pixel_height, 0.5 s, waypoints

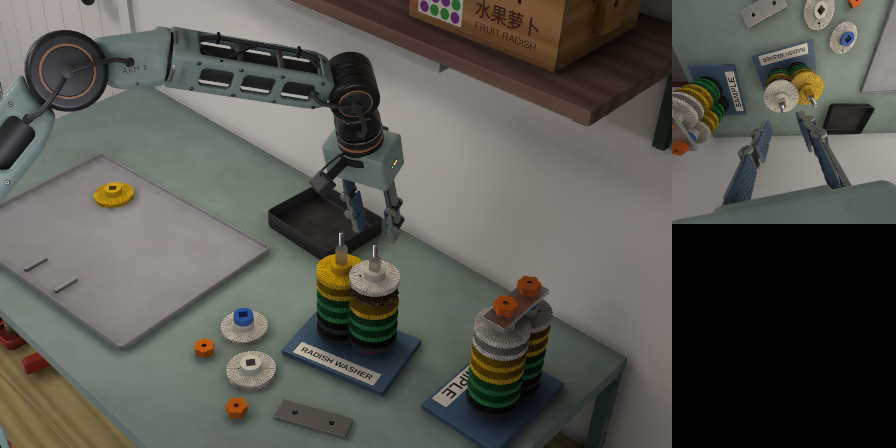R 62 847 1149, 15 96 25, -88 1 48, 45. Base. Camera 1116, 0 59 80, 100 0 0

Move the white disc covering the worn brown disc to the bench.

R373262193499500500500 B500500500
